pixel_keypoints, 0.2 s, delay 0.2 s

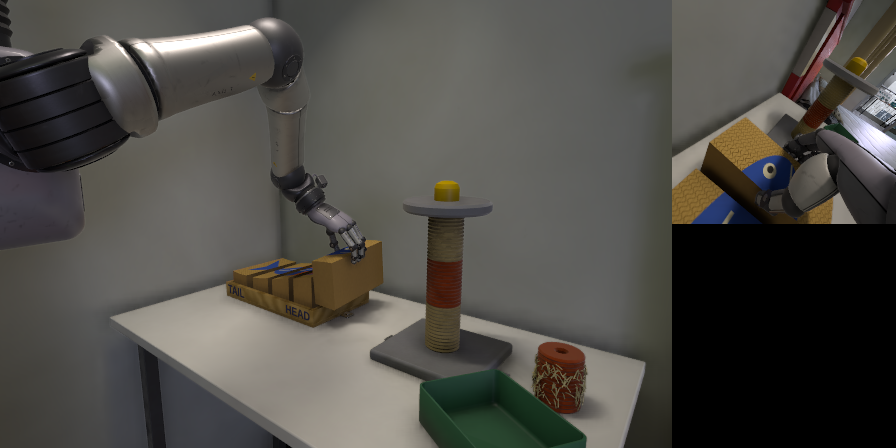R 25 57 860, 24 88 42, 75 11 -65, 49, tips 13 9 104, 17 71 105, 3 71 105, -11 71 102. Base. Camera 1090, -1 -98 -17

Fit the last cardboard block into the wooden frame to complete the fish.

R485463525490536518510541530t500510500i500498500m500496499r500499500 B500500500
